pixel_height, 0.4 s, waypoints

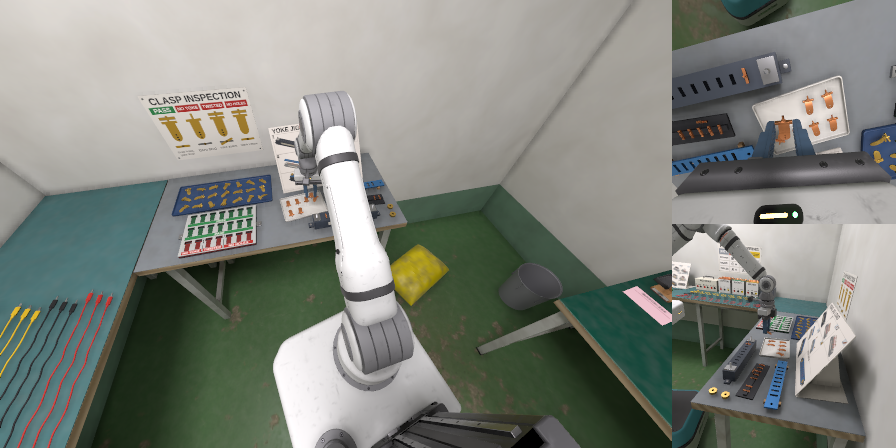R -106 650 700, -1 100 3, -100 -1 -9, 24. Camera 766, 0 77 64, 100 0 0

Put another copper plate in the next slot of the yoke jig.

R317196119458562508498
